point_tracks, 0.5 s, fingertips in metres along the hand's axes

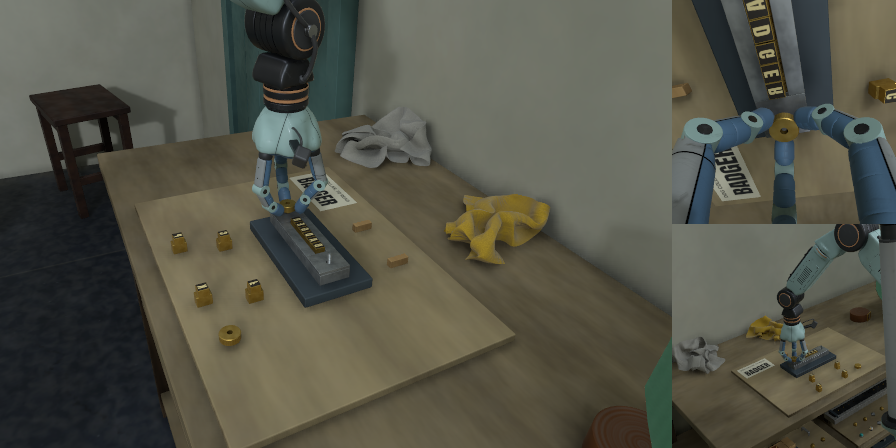R -72 -32 761, -4 84 54, -97 -16 18, 20, tips 0 -18 146, 17 8 146, -15 9 146. Base. Camera 449, 5 -84 -53
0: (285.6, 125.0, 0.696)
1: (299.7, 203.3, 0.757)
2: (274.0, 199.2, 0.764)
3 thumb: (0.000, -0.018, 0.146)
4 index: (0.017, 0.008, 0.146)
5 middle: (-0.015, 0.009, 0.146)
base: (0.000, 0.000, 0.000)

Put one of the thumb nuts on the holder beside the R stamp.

0: (285.8, 125.3, 0.696)
1: (287.7, 205.9, 0.751)
2: (286.1, 197.3, 0.771)
3 thumb: (0.000, -0.014, 0.145)
4 index: (0.010, 0.005, 0.143)
5 middle: (-0.009, 0.005, 0.143)
